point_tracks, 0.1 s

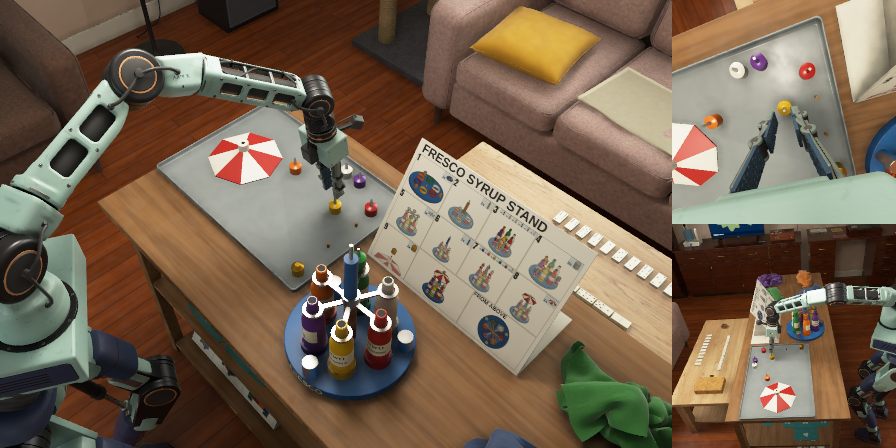R -8 -89 1511, 12 57 81, 65 58 -50, 26. Base. Camera 1184, -1 -65 -76
0: (324.8, 150.3, 1.414)
1: (325.3, 179.1, 1.523)
2: (338.2, 190.1, 1.500)
base: (0.000, 0.000, 0.000)

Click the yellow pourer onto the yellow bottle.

0: (326.4, 158.0, 1.434)
1: (326.8, 186.0, 1.543)
2: (339.5, 196.8, 1.520)
